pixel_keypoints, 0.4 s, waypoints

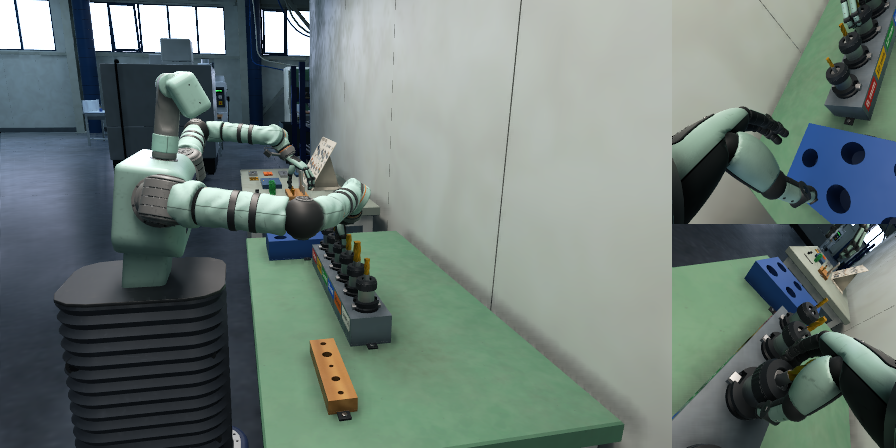R 17 67 1424, -1 96 26, -18 -26 95, 48, tips 12 9 105, 20 70 105, 6 70 105. L -132 -139 1763, 0 97 26, -96 -8 28, 64, tips 13 -1 105, 20 -78 106, 6 -78 106. Camera 576, 1 -97 -26

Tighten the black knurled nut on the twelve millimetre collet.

R505474500506535506504528493t501515498i499490499m499490499 L463393500452441501475443499t500500500i500500500m500499500
